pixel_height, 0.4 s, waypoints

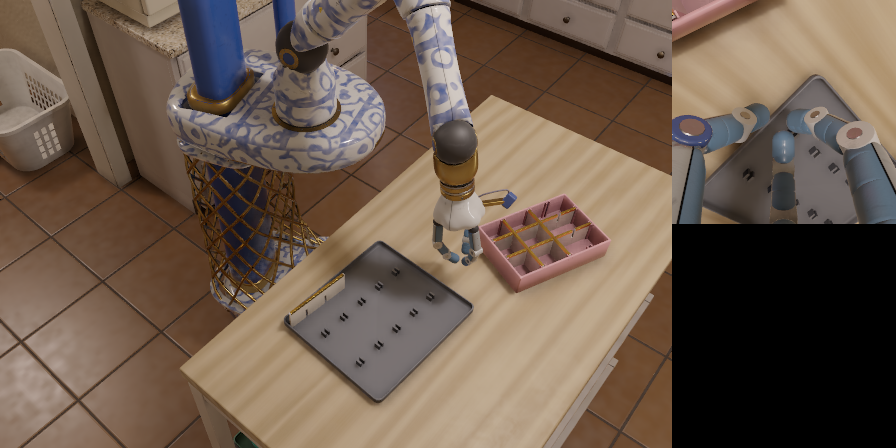R 213 985 807, 14 98 -17, -48 -9 -87, 14, tips 0 -21 147, 10 6 147, -11 6 146. Base. Camera 1085, -2 74 67, 100 2 0

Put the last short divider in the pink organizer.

R410263102485453512501i501501500m500500500 B500500500
